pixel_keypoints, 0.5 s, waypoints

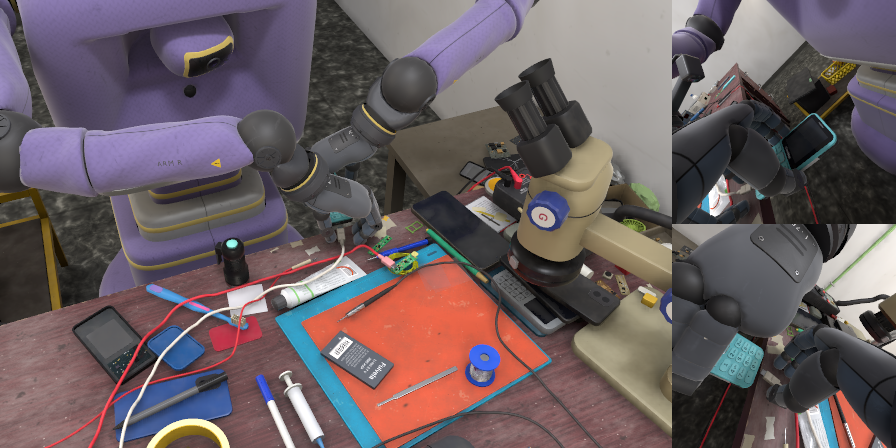R 12 12 901, -1 72 70, 99 -6 8, 22, tips 16 21 106, 26 59 107, 7 59 107. L -14 -50 963, -6 72 69, 95 -16 25, 47, tips 17 -10 105, 26 -72 106, 7 -72 106. Camera 1413, 0 -72 -70

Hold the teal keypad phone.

R510411500497513501518510500t501508500i500493500m500493500 L494346500506444498473451502t500482498i500514498m500508499
